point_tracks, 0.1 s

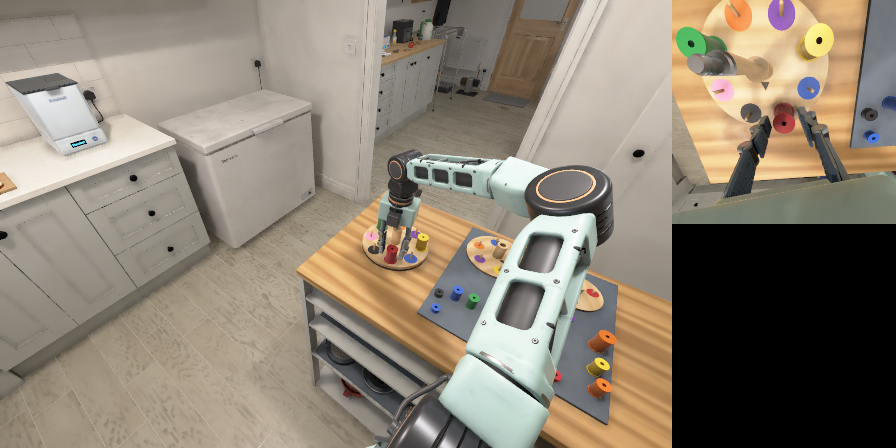R 168 75 883, 1 76 65, 88 30 -36, 49. Base. Camera 1581, 0 -76 -65
0: (396.5, 217.2, 0.804)
1: (380.5, 244.4, 0.895)
2: (402.3, 252.0, 0.870)
base: (0.000, 0.000, 0.000)

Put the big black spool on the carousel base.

0: (398.3, 211.4, 0.790)
1: (381.9, 239.6, 0.880)
2: (404.1, 247.2, 0.856)
